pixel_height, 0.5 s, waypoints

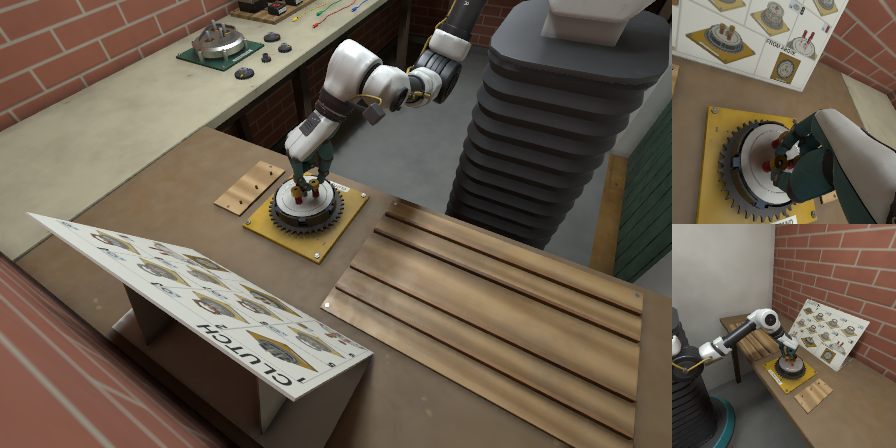R -72 471 514, 0 100 0, -89 0 -45, 5, tips 14 33 123, 20 61 125, 6 45 63, -10 42 57, -22 41 51. Base. Camera 558, -4 76 65, 100 6 0

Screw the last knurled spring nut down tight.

R313181086501543501495t508524491i500476490m500500500r500502498l500500500 B500500500
